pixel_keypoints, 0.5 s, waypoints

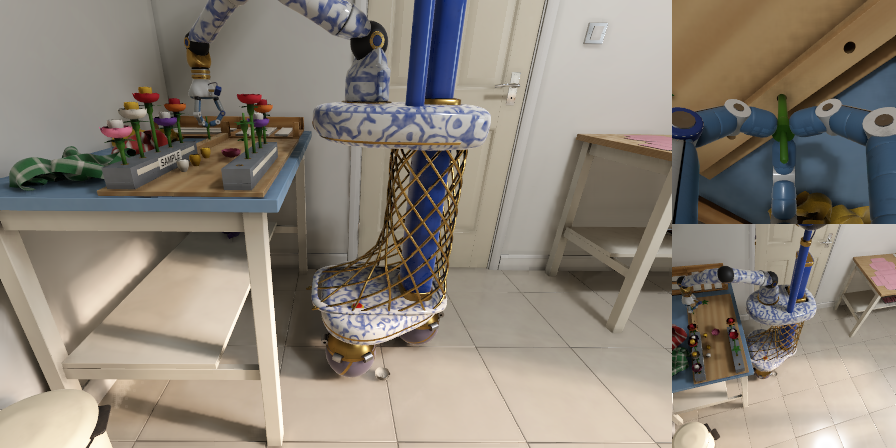R -445 -339 1137, -2 92 38, -94 12 -33, 12, tips 0 -14 133, 12 6 134, -12 7 133. Base. Camera 1015, 1 -92 -39

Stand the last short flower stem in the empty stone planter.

R366287492373344490368344494t500504496i493497494m507496494
